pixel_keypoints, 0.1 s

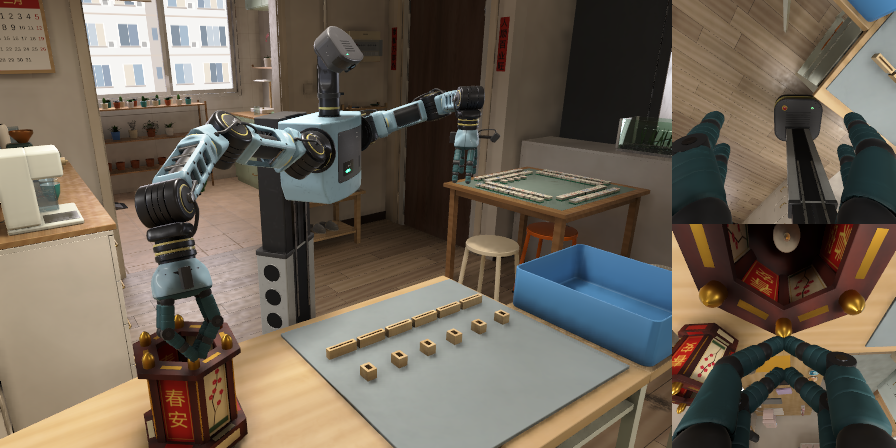R -210 185 732, 20 98 -2, 87 -17 47, 0, tips 18 -6 131, 19 6 130, -19 6 131, -19 -6 131. L 383 -149 1470, 1 95 32, -37 30 -88, 112, tips 19 66 131, 19 -66 131, -19 -66 131, -19 66 131. Base. Camera 620, -1 -95 -32

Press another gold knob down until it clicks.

R344574503353695504366689504t500502498i500496498m500493497r500507497 L629364500623431500629418500 B500500500
